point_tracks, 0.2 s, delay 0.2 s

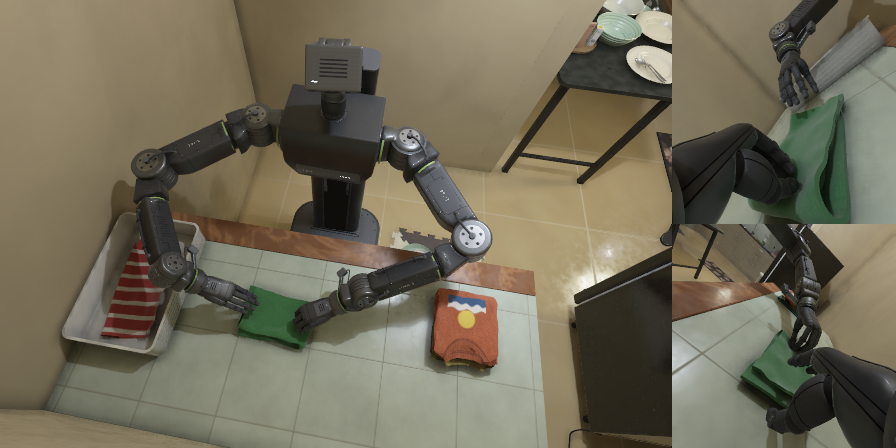R -280 198 1014, 15 49 86, 96 13 -24, 70, tips 13 24 104, 20 100 99, 3 112 99, -13 109 94, -28 97 79. L -93 260 1015, -43 54 72, 84 -5 55, 5, tips 13 -31 105, 18 -48 106, 3 -49 105, -10 -49 102, -24 -51 92. Base. Camera 1909, 2 -46 -89
0: (214.5, 279.2, 0.911)
1: (218.8, 292.0, 1.025)
2: (247.9, 297.9, 1.003)
3: (0.013, 0.024, 0.104)
4: (0.020, 0.100, 0.099)
5: (0.003, 0.112, 0.099)
6: (-0.013, 0.109, 0.094)
7: (-0.028, 0.097, 0.079)
10: (318.8, 300.5, 0.929)
11: (305.3, 316.8, 1.022)
12: (297.2, 318.6, 1.008)
13: (0.013, -0.031, 0.105)
14: (0.018, -0.048, 0.106)
15: (0.003, -0.049, 0.105)
16: (-0.010, -0.049, 0.102)
17: (-0.024, -0.051, 0.092)
base: (0.000, 0.000, 0.000)

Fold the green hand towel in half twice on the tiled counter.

0: (214.5, 279.3, 0.911)
1: (218.3, 292.0, 1.025)
2: (248.4, 298.1, 1.003)
3: (0.012, 0.024, 0.104)
4: (0.020, 0.108, 0.094)
10: (318.9, 301.0, 0.930)
11: (306.5, 316.9, 1.025)
12: (296.2, 319.2, 1.007)
13: (0.011, -0.024, 0.105)
15: (0.003, -0.049, 0.106)
